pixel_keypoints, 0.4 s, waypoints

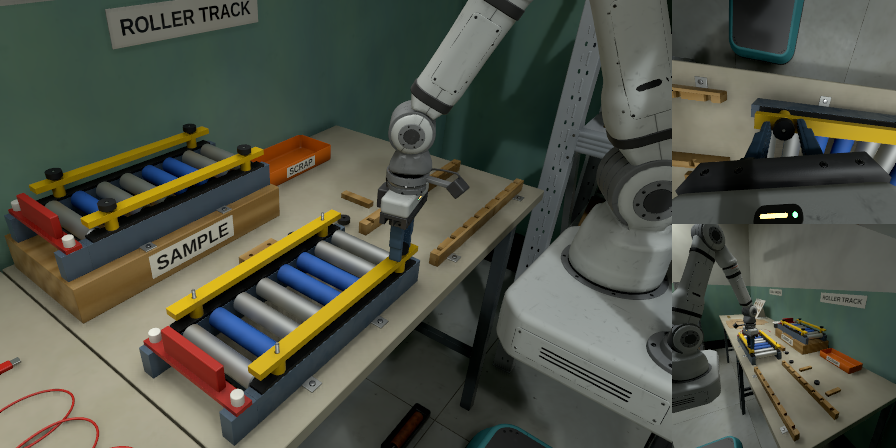R 114 41 928, -2 85 52, -44 46 -77, 37. Base. Camera 622, 2 -85 -52

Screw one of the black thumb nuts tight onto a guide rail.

R569444500571529487554538513 B500500500
